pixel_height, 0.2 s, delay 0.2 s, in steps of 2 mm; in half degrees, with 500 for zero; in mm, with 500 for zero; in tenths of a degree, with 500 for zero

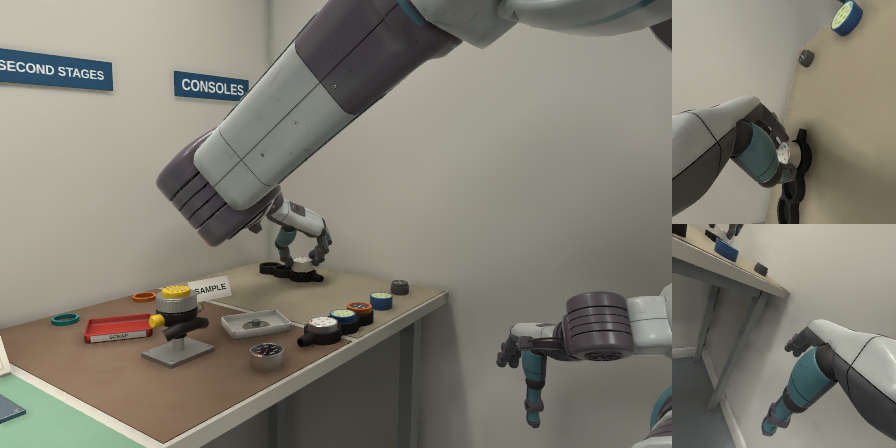R 332 436 902, -8 95 29, -3 -30 95, 119, tips 21 -14 152, 30 130 154, 6 130 155. L -76 279 1224, -6 84 54, -97 7 -23, 39, tips 21 -28 153, 30 -89 155, 5 -86 154. Base. Camera 1184, 0 16 99, 100 -1 0

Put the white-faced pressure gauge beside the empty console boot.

R519385374500500500500t500500500i500500500 L302260449500500500485t501486497i499513497m500503499 B500500500
